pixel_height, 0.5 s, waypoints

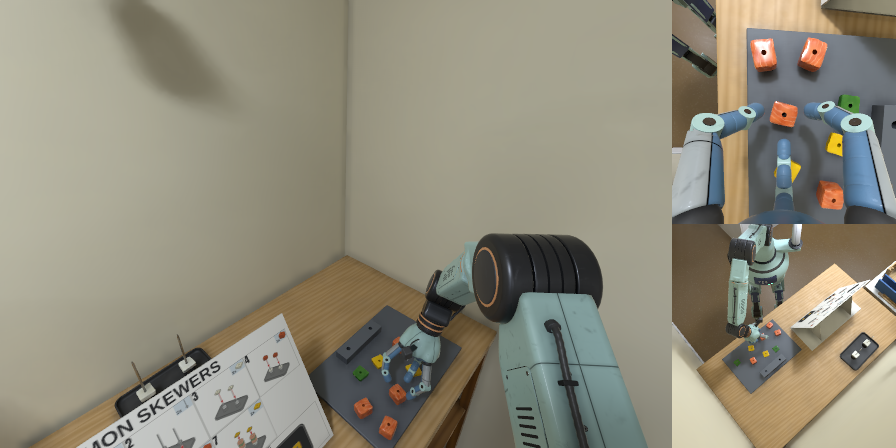R 159 679 477, -35 90 -26, -35 13 93, 52, tips 0 -34 147, 29 17 147, -29 17 146. Base. Camera 738, 0 47 88, 100 0 0

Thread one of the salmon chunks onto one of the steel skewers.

R397383064523440525501t500500500i500500500m500500500
